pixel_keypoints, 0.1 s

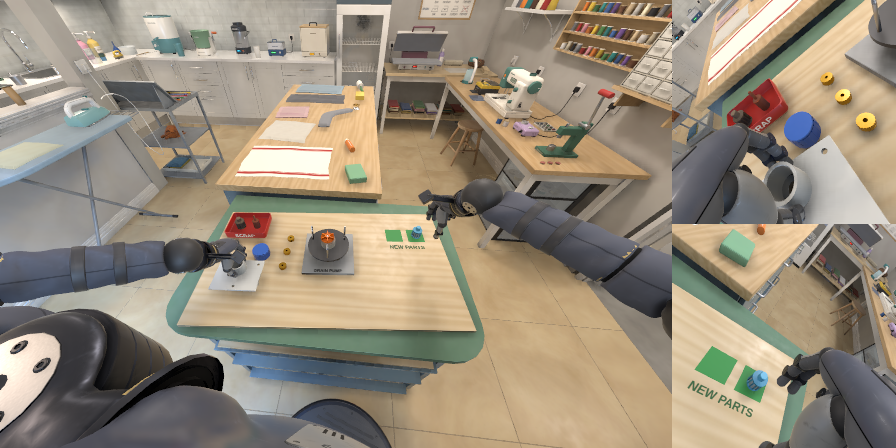R 294 4 671, 0 70 72, 12 -71 69, 59, tips 14 9 124, 24 84 126, 6 83 125, -10 40 66, -21 39 59. L -295 126 669, 0 70 71, -3 71 -70, 38, tips 15 -22 124, 24 -75 125, 6 -75 125, -10 -40 64, -21 -39 58. Base. Head 22 46. Camera 647, 0 -70 -72

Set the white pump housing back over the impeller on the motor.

R611453500599513505594488496t500500500i500500500m500501500r500500500l500500500 L387519488399567498403550482t503472491i499516496m500515496r500500497l501500498
